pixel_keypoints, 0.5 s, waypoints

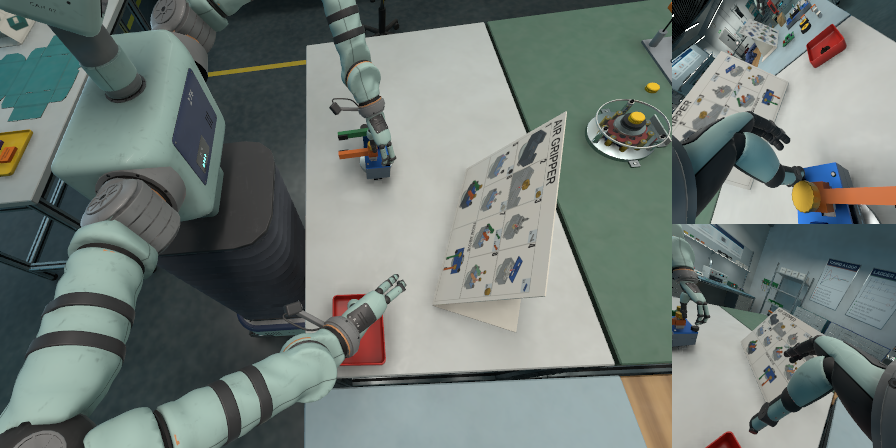R 71 128 636, 22 -8 97, 82 -52 -23, 81, tips 13 -10 103, 18 89 104, 3 90 105. L 114 -181 895, 11 45 89, -50 -74 44, 36, tips 13 -17 104, 18 -66 106, 3 -66 106. Base. Camera 1714, -12 -45 -88

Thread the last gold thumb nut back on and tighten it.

R528632500514619500560581500 L536338515530376515543400511t499507500i500500500m500500500 B500500500
